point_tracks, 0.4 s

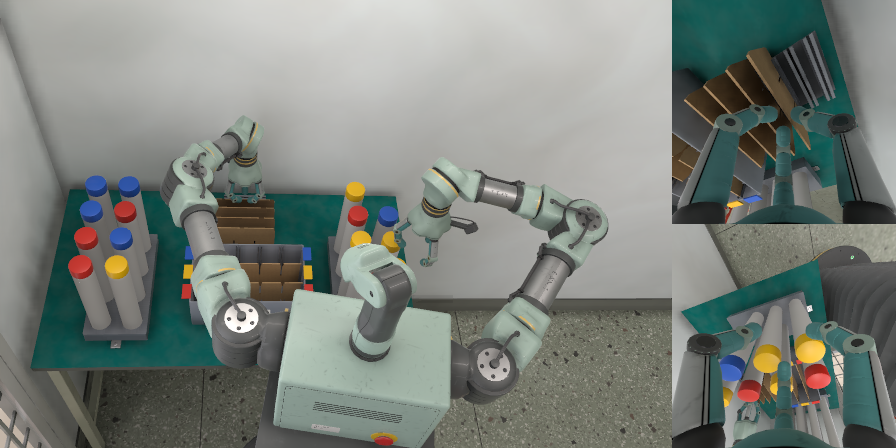R 190 53 1467, -12 59 80, -69 53 -49, 58, tips 0 -37 147, 32 18 147, -32 19 147. L -247 -76 1742, -12 59 80, -7 -81 58, 19, tips 0 18 146, 15 -8 146, -14 -9 147. Base. Camera 2264, 12 -59 -80
0: (430.5, 214.7, 1.371)
1: (428.6, 237.1, 1.486)
2: (407.1, 255.6, 1.448)
3: (0.000, -0.037, 0.147)
4: (0.032, 0.018, 0.147)
5: (-0.032, 0.019, 0.147)
10: (244.3, 165.8, 1.646)
11: (243.9, 189.3, 1.753)
12: (243.8, 200.5, 1.731)
13: (0.000, 0.018, 0.146)
14: (0.015, -0.008, 0.146)
15: (-0.014, -0.009, 0.147)
base: (0.000, 0.000, 0.000)

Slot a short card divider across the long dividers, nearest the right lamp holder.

4: (0.032, 0.019, 0.147)
5: (-0.031, 0.019, 0.147)
10: (244.2, 170.4, 1.661)
11: (243.9, 194.7, 1.766)
12: (243.7, 203.4, 1.749)
13: (0.000, 0.013, 0.146)
14: (0.011, -0.006, 0.146)
15: (-0.010, -0.006, 0.147)
